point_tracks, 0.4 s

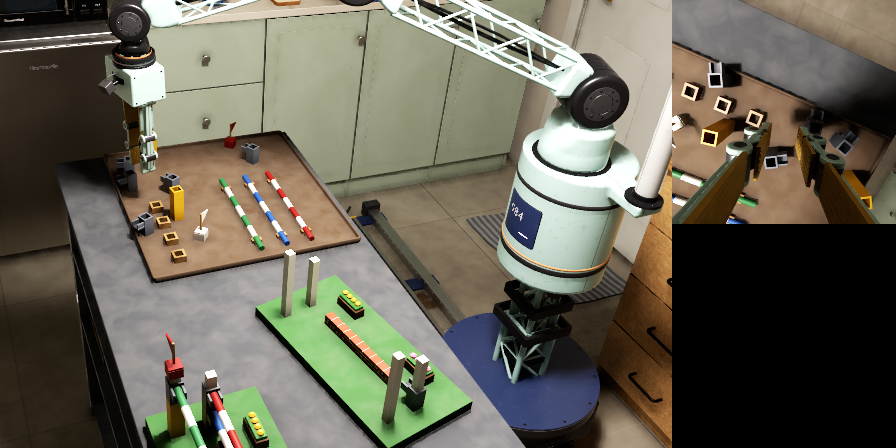R -445 -151 1895, -7 82 57, -63 -48 61, 38. Base. Camera 1122, 9 -81 -58
0: (137.1, 110.2, 1.826)
1: (147.1, 162.4, 1.878)
2: (134.7, 151.6, 1.913)
base: (0.000, 0.000, 0.000)

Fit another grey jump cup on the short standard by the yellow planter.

0: (126.1, 110.1, 1.865)
1: (134.8, 161.5, 1.916)
2: (123.6, 150.4, 1.951)
